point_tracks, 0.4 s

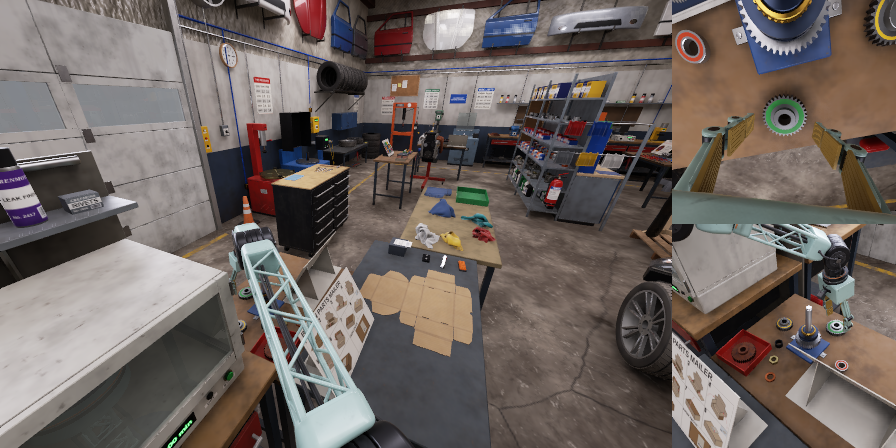R -506 344 1426, -14 82 55, -72 30 -63, 114. Camera 989, 0 -90 -43
0: (243.5, 268.8, 1.360)
1: (255.6, 279.1, 1.468)
2: (233.2, 289.9, 1.384)

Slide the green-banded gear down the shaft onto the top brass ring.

0: (244.1, 271.8, 1.368)
1: (256.1, 281.8, 1.476)
2: (233.8, 292.7, 1.392)
